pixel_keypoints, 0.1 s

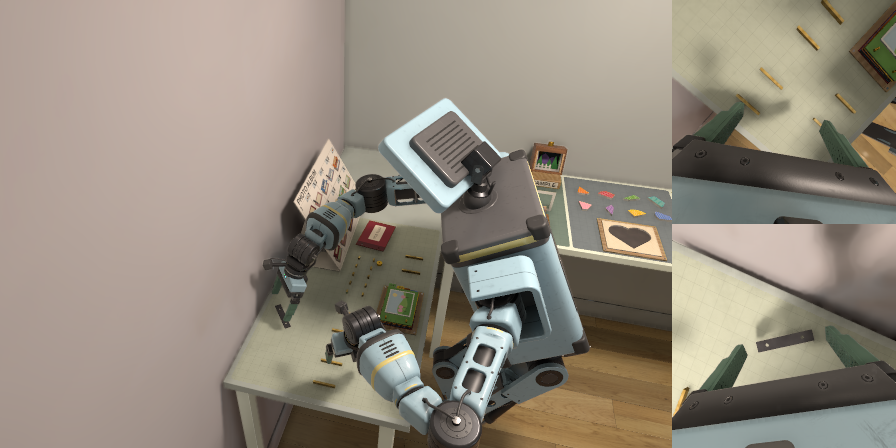R -165 242 1594, -35 82 46, -37 -57 73, 110. L 38 340 1370, -10 53 84, 97 -15 21, 106. Base. Camera 1222, 0 -79 -61

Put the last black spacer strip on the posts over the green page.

R458579506453645505439602505 L519668500 B500500500
